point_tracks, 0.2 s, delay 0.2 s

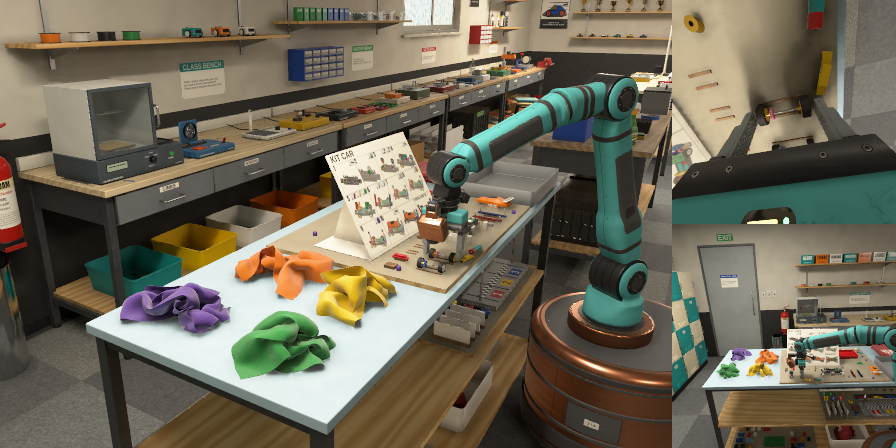R 280 74 1529, 0 94 34, 85 18 -50, 79. Base. Camera 618, 0 -94 -33
0: (444.2, 207.8, 1.488)
1: (423.9, 247.4, 1.553)
2: (459.4, 255.0, 1.504)
base: (0.000, 0.000, 0.000)

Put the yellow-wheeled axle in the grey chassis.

0: (444.0, 209.5, 1.490)
1: (423.7, 249.0, 1.555)
2: (459.1, 256.6, 1.505)
